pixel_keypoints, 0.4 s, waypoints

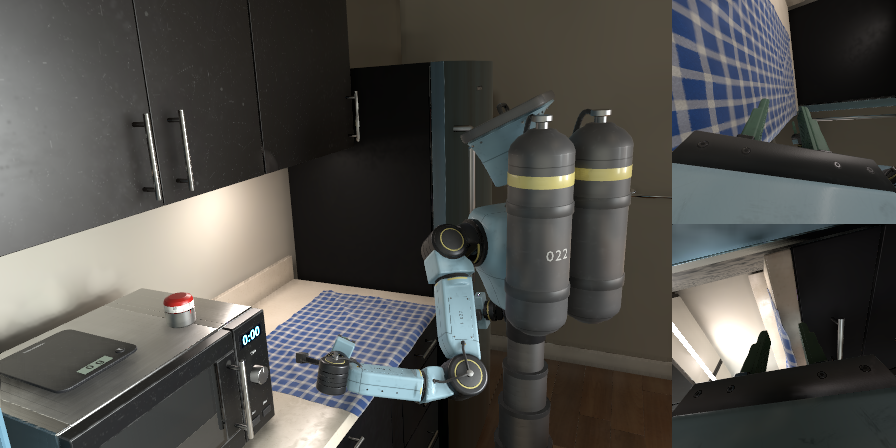R 384 291 1776, -86 9 51, 22 96 19, 40. L 13 329 1388, 10 -4 99, 40 -91 -8, 41. Camera 1678, -7 -96 -26

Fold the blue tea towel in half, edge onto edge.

R648627500 L534759415521717423519754419
